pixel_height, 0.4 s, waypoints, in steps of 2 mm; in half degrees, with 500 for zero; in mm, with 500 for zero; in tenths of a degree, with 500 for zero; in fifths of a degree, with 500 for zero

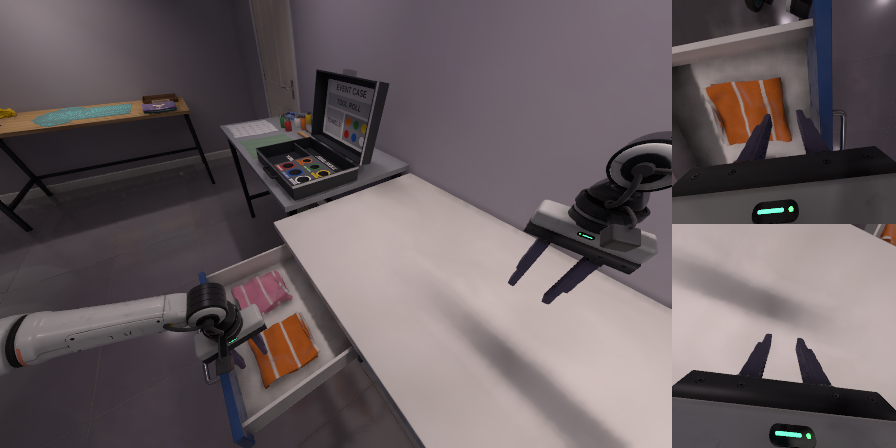R 382 375 256, 0 100 0, -70 0 71, 46. L -212 621 221, 6 100 4, -84 7 -54, 46. Base. Head 0 40. Camera 1376, 0 64 77, 100 0 0

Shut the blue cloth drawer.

R531286501 L250352384500500500500 B500500500
